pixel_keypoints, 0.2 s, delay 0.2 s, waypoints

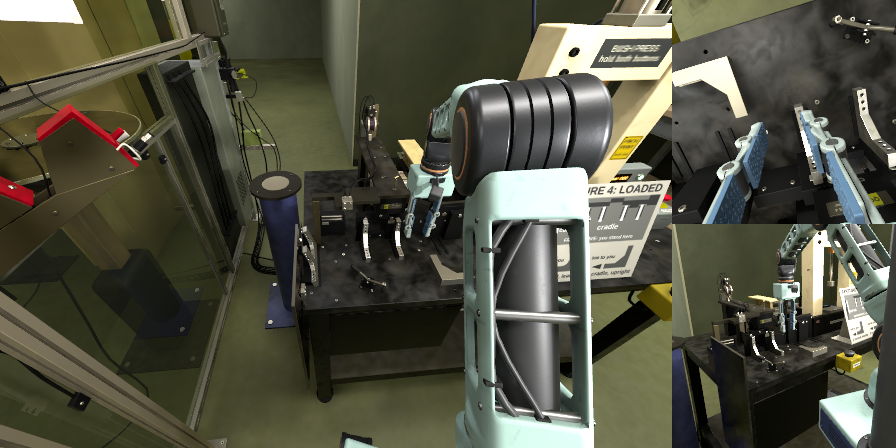R 225 13 717, 0 77 64, -100 5 -6, 41. Base. Camera 611, 0 -76 -65

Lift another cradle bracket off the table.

R605458591610518539589519540 B501500500
